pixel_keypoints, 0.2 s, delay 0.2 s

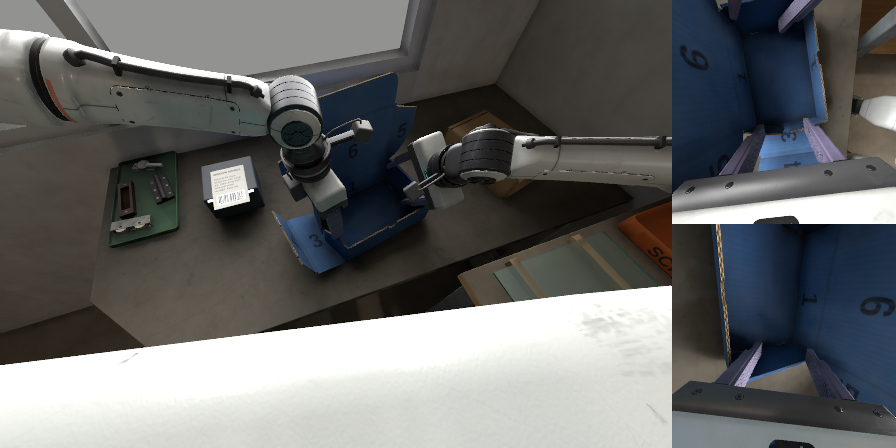R 153 -98 597, -20 -2 98, -37 -92 -10, 81. L -18 -14 520, 12 44 89, 50 75 -43, 71. Base. Head -7 59. Camera 1267, 0 -52 -85

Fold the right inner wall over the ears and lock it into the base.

R590442563571479549557426555 L480447528501521519479470523 B500500500
